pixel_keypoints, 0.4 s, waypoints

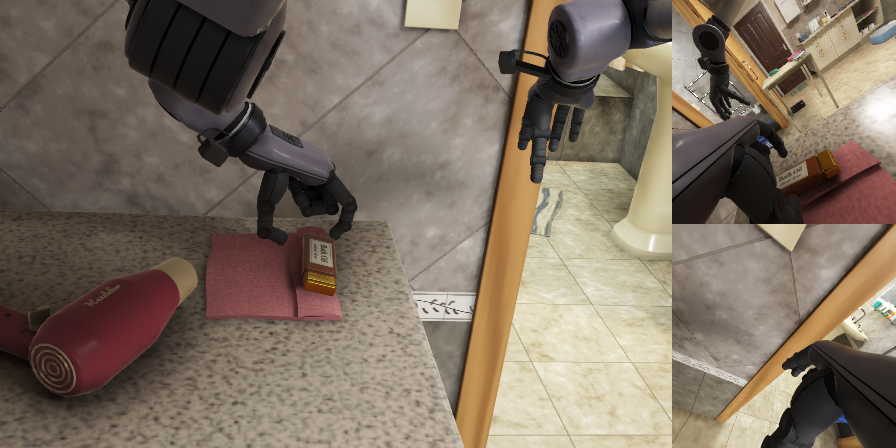R 265 -89 1129, -8 89 44, 14 -43 89, 96, tips 15 -12 123, 26 105 124, 5 106 125, -16 106 122, -40 102 103. L -32 13 991, 8 88 47, -98 16 -13, 31, tips 15 -15 115, 24 -78 117, 5 -44 73, -11 -40 65, -27 -38 59. Camera 506, 8 -89 -44

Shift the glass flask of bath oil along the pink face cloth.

R714270500700424500693377500 L493350516464495508508490518t500500498i500500498m500500500r500500500l500500501
